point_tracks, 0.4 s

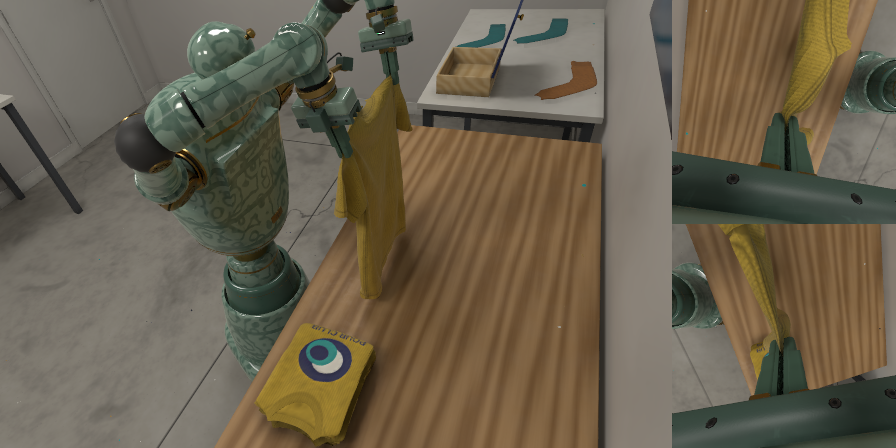R 16 -141 858, 35 67 66, 86 4 -51, 2. L 133 -339 1049, 22 86 45, -88 -2 48, 2. Base. Camera 947, -13 -74 -66
0: (319.8, 95.9, 0.779)
1: (338.4, 149.6, 0.864)
2: (348.5, 149.1, 0.852)
10: (382.8, 23.7, 0.995)
11: (387.3, 78.9, 1.055)
12: (396.3, 77.7, 1.044)
base: (0.000, 0.000, 0.000)

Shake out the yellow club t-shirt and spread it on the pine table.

0: (317.2, 87.5, 0.768)
1: (338.2, 142.4, 0.851)
2: (347.3, 141.7, 0.841)
10: (381.5, 16.3, 0.986)
11: (387.9, 72.2, 1.043)
12: (395.9, 70.8, 1.034)
